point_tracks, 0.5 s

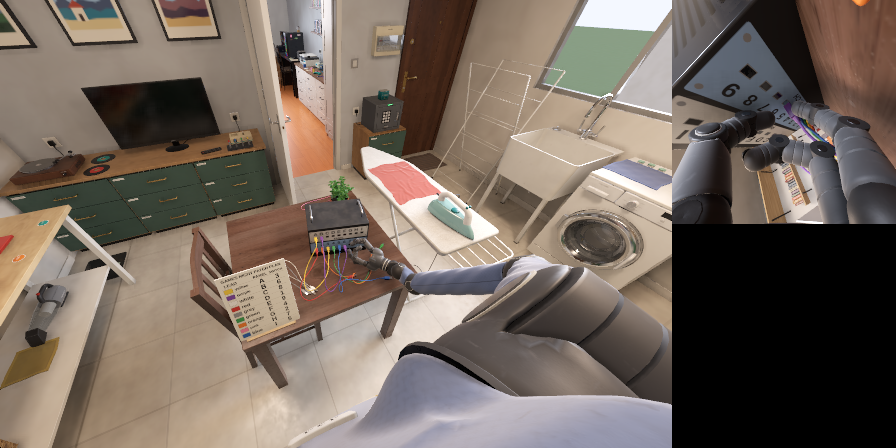R 76 123 1196, -82 -36 45, -35 93 10, 0, tips 0 -23 170, 15 19 177, -15 -25 119. Base. Camera 1737, 0 -72 -69
0: (371.0, 257.2, 1.142)
1: (350.7, 245.4, 1.195)
2: (349.3, 249.0, 1.197)
3: (0.000, -0.023, 0.170)
4: (0.015, 0.019, 0.177)
5: (-0.015, -0.025, 0.119)
base: (0.000, 0.000, 0.000)

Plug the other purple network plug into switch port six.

0: (380.4, 256.8, 1.084)
1: (359.6, 245.7, 1.154)
2: (357.0, 248.8, 1.141)
3: (0.000, -0.029, 0.170)
4: (0.015, 0.019, 0.178)
